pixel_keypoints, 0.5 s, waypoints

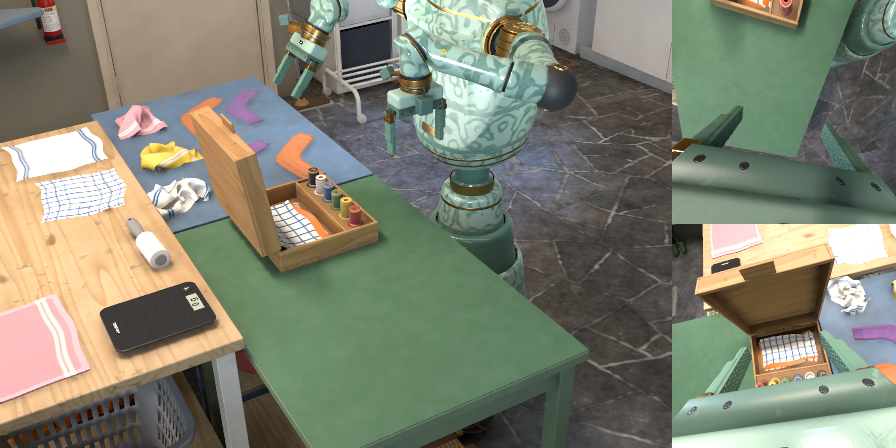R -117 -332 2033, -49 85 20, -46 -44 77, 97. L 171 -179 1817, 6 85 53, 89 -29 37, 109. Base. Camera 1966, -5 -85 -52

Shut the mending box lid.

R452244483432319478413295478 L578297500 B500500500
